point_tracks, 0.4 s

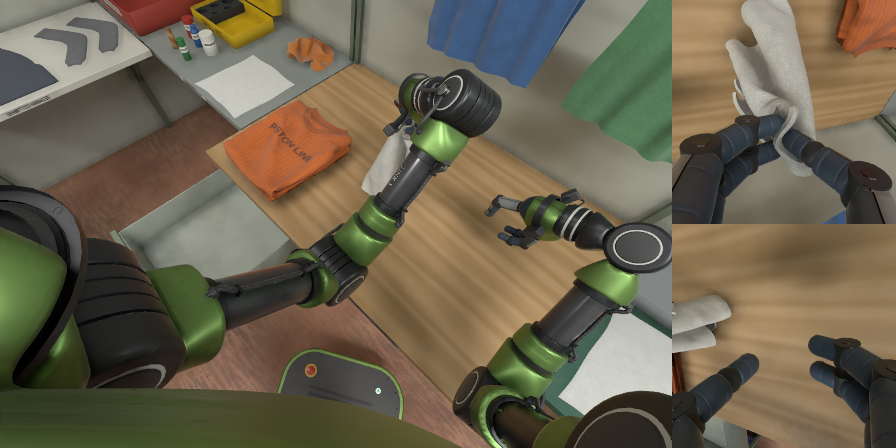R 357 -3 651, -18 6 98, 64 76 7, 39, tips 0 -29 145, 12 27 146, -12 28 147. L 165 -221 657, 11 2 99, -62 -78 8, 0, tips 0 7 143, 12 -8 145, -12 -8 145. Base. Head 15 60. Camera 1557, 0 -50 -87
0: (547.0, 217.1, 0.533)
1: (490.4, 211.4, 0.649)
2: (506.8, 231.9, 0.653)
3: (0.000, -0.029, 0.145)
4: (0.012, 0.027, 0.146)
5: (-0.012, 0.028, 0.147)
10: (419.4, 98.7, 0.537)
11: (407.1, 119.1, 0.657)
12: (412.9, 125.9, 0.656)
13: (0.000, 0.007, 0.143)
14: (0.012, -0.008, 0.145)
15: (-0.012, -0.008, 0.145)
base: (0.000, 0.000, 0.000)
head: (0.262, 1.049)

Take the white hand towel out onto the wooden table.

0: (550.0, 208.8, 0.531)
1: (495.6, 215.4, 0.650)
2: (515.5, 235.6, 0.643)
3: (0.000, -0.029, 0.146)
5: (-0.012, 0.027, 0.146)
10: (403.6, 133.8, 0.561)
11: (397.9, 147.4, 0.681)
12: (403.7, 153.9, 0.678)
13: (0.000, -0.007, 0.135)
14: (0.012, 0.005, 0.139)
15: (-0.012, 0.005, 0.139)
head: (0.261, 1.049)
